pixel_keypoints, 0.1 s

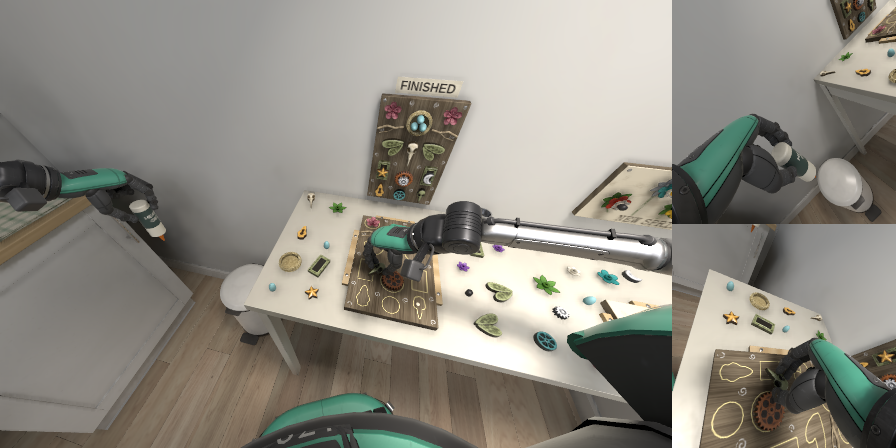R 101 98 519, -2 70 71, -72 -50 48, 19, tips 15 30 124, 23 64 125, 6 63 125, -10 41 61, -22 40 56. L -443 -31 509, 7 57 82, -47 75 -47, 28, tips 14 -25 124, 25 -68 126, 6 -69 125, -10 -43 56, -22 -42 51. Base. Head -12 42. Camera 497, 1 -69 -72

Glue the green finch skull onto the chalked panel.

R563517475556573488547565471t501504499i500498499m500498499r500500500l500500500 L255418499299486506312470493t501491498i499504499m500503499r500500500l501501501 B500500500 E500499
